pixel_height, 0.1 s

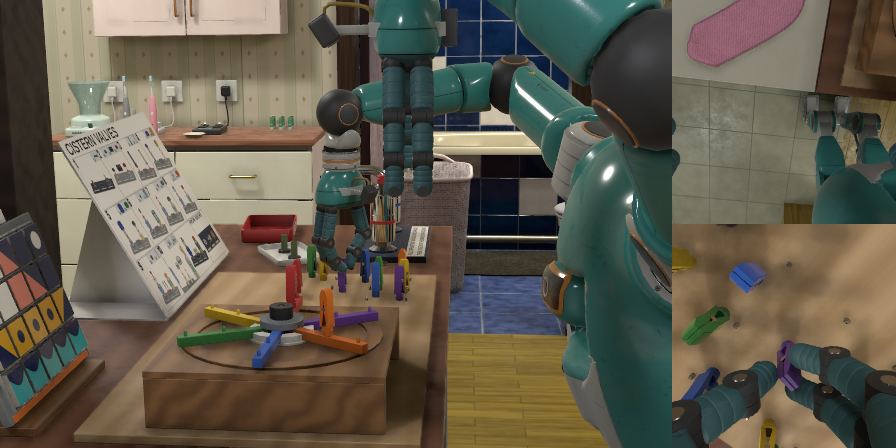R 5 405 1648, 1 100 0, -78 0 -63, 5, tips 0 -12 146, 12 11 147, -12 8 147. L 60 142 925, 0 100 0, 5 0 100, 126, tips 0 75 145, 12 -74 147, -12 -74 147. Base. Camera 466, 0 20 98, 100 2 0

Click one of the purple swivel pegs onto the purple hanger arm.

R342258064500500500495t500516492i500488495m500493495
